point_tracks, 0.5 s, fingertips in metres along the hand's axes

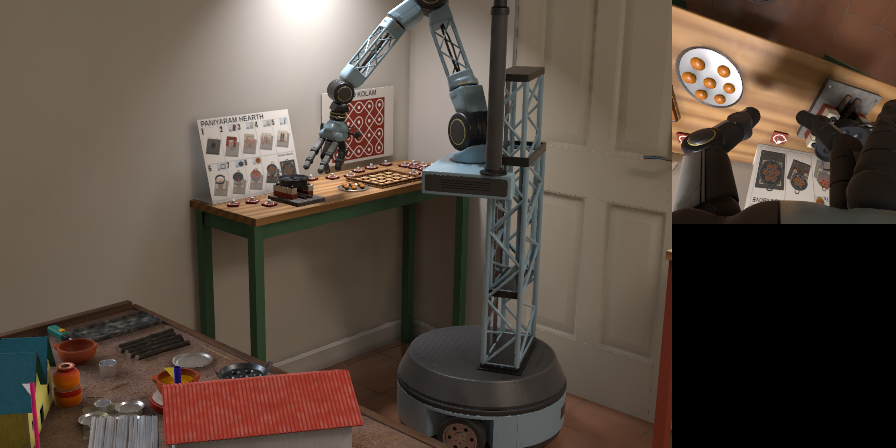R -15 -210 3411, -12 95 29, -53 19 -83, 49, tips 0 -45 176, 30 124 157, 0 27 178, -30 125 157. Base. Camera 770, 0 -97 -25
0: (334.6, 133.7, 3.376)
1: (335.7, 164.4, 3.440)
2: (325.7, 167.0, 3.383)
3 thumb: (0.000, -0.045, 0.176)
4 index: (0.030, 0.124, 0.157)
5 middle: (0.000, 0.027, 0.178)
6 ring: (-0.030, 0.125, 0.157)
base: (0.000, 0.000, 0.000)

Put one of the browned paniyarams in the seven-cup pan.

0: (347.1, 137.8, 3.409)
1: (349.7, 168.7, 3.462)
2: (339.9, 170.5, 3.427)
3 thumb: (0.000, -0.033, 0.175)
4 index: (0.030, 0.125, 0.157)
5 middle: (0.000, 0.020, 0.177)
6 ring: (-0.030, 0.123, 0.158)
